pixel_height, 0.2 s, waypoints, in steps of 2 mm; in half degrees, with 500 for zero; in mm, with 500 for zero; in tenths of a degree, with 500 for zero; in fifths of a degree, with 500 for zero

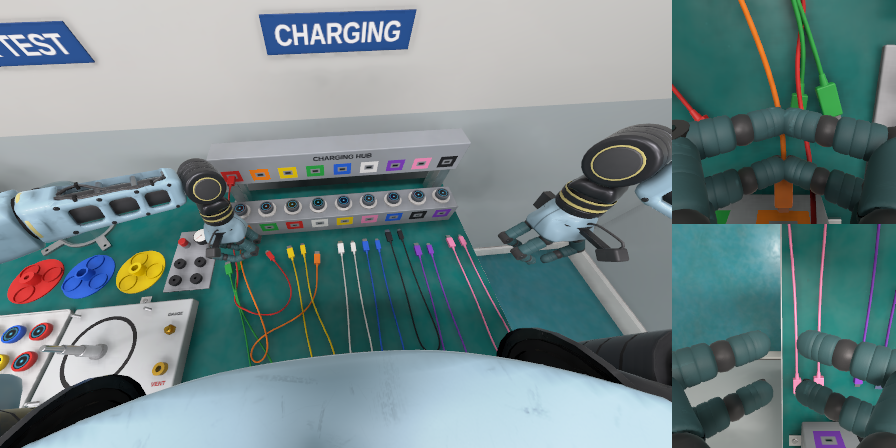R 380 412 186, 2 98 -20, -99 0 -10, 14, tips 19 -15 109, 19 15 109, -19 15 109, -19 -15 109. L -239 515 231, 2 97 -24, -100 0 -10, 0, tips 19 5 108, 19 -5 108, -19 -5 109, -19 6 109. Base. Head -6 57. Camera 1332, 0 84 54, 100 0 0

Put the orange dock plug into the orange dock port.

R525255460500500500501t500500500i500500500m500500500r500500500 L240251408501499500500t500488490i500519481m500518480r500481481 B500500500
